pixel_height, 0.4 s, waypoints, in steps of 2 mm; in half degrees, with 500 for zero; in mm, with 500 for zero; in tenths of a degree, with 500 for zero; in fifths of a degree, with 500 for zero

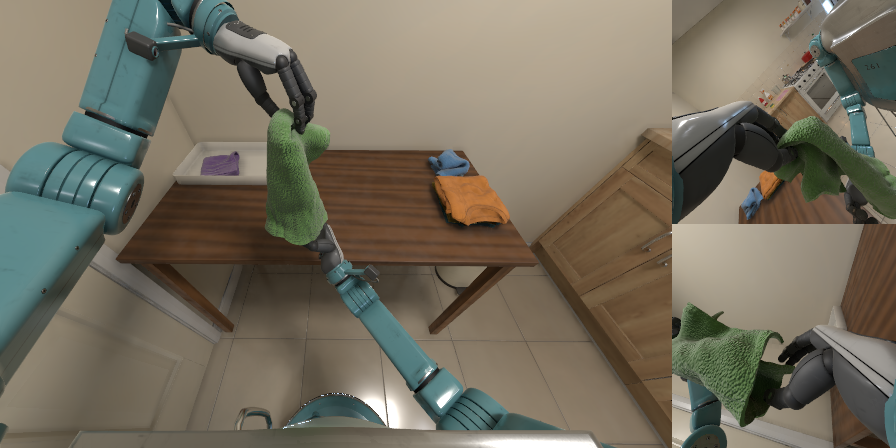R -89 355 318, -75 -67 1, -6 8 99, 47, tips 15 16 124, 21 78 125, 4 78 125. L -66 160 347, 32 94 -12, -89 34 32, 1, tips 19 -41 123, 22 -59 126, 4 -55 124. Base. Head 0 49. Camera 1352, 0 75 66, 100 0 0

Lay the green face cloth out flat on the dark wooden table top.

R291220500500500500499t500501500i500500500m500500500 L292123596500500500499t499485494i499513495m500503498 B500500500 E501500
